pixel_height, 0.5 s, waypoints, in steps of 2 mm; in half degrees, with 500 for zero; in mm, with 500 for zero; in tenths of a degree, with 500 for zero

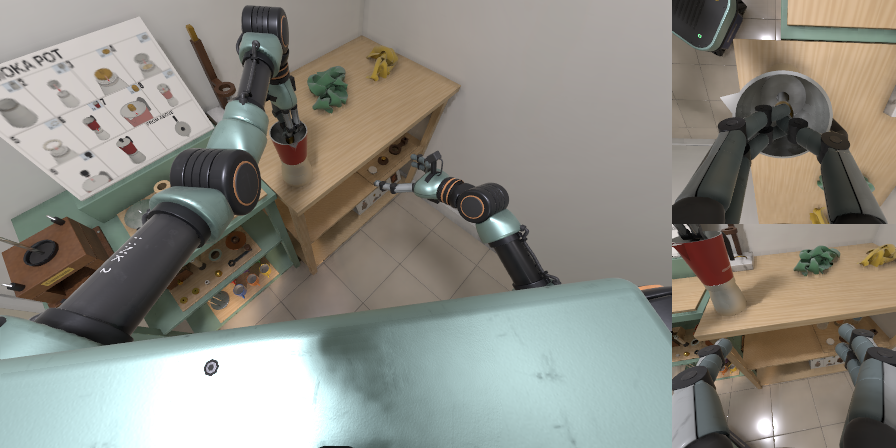R 168 513 432, -53 45 71, 80 1 60, 118, tips 0 -68 145, 12 67 146, -12 67 146. L -132 464 534, 0 100 0, -68 0 73, 0, tips 0 0 142, 12 -2 144, -12 -1 144. Base. Camera 1430, 0 88 47, 100 0 0

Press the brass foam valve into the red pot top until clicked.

R397171458500500500501t500499500i500500500m500500500 L286129486500501500500t500485490i500511494m500512493 B500500500
